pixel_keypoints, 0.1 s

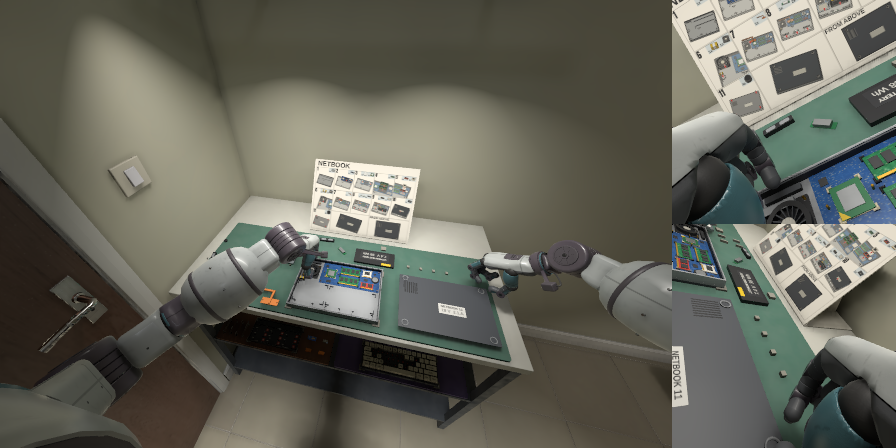R 481 202 790, -7 78 63, -58 -54 61, 10, tips 24 37 133, 26 80 135, 9 54 93. L -82 145 857, 5 76 64, -13 64 -76, 32, tips 24 -22 137, 24 -94 138, 9 -55 93. Base. Head 13 41. Camera 721, 0 -76 -65

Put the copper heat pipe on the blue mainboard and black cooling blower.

R664554500651598496641585504t500500500i500500500m500500499 L472523500474570495477549505t500500500i499500500m500500500 B500500500 E500500
